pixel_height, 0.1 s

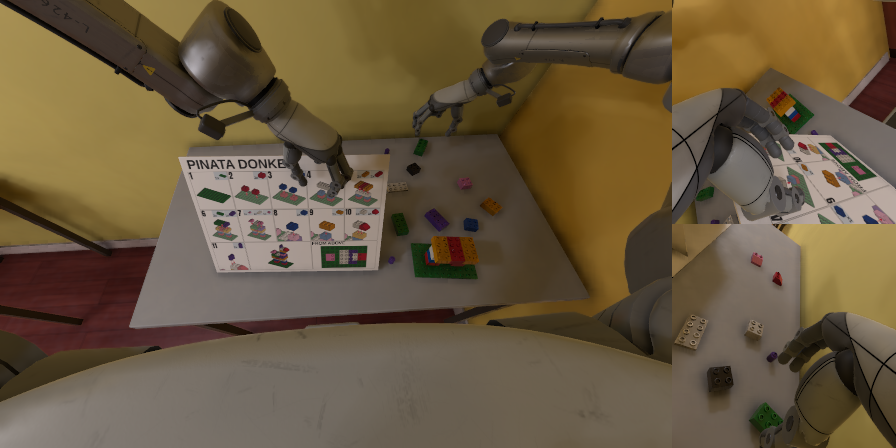R 294 495 603, 0 100 2, -98 0 20, 73, tips 11 6 134, 26 96 136, 7 95 135, -11 43 71. L -36 358 291, 0 100 0, -97 0 24, 42, tips 14 -22 134, 26 -80 135, 7 -80 135, -11 -43 71. Base. Camera 614, 0 87 50, 100 0 0

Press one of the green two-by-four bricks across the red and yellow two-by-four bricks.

R429129097499518500501t500500500i500501500m500500500r500501500 L316183255500500500501t500500500i500500500m500500500r500500500 B500500500
